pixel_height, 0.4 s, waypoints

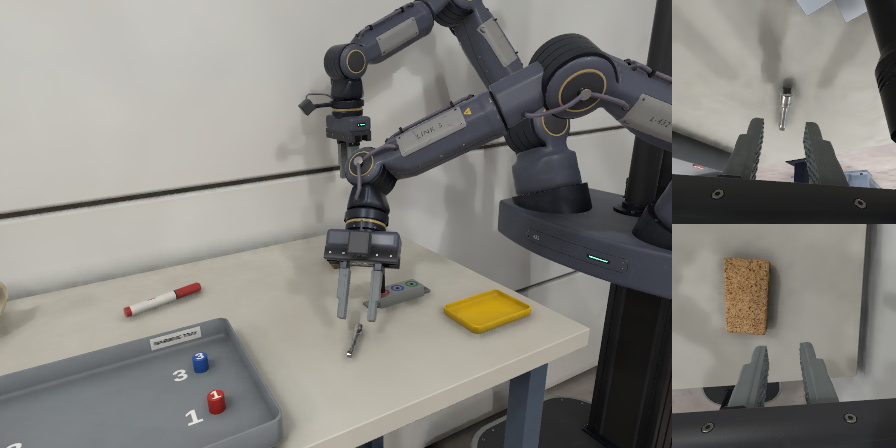R 19 209 962, 0 100 0, -46 0 89, 26. L 17 341 609, -15 81 -57, 97 1 -24, 34. Camera 382, -1 32 95, 100 4 0

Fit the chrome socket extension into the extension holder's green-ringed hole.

R348173173 L354331017500500500500
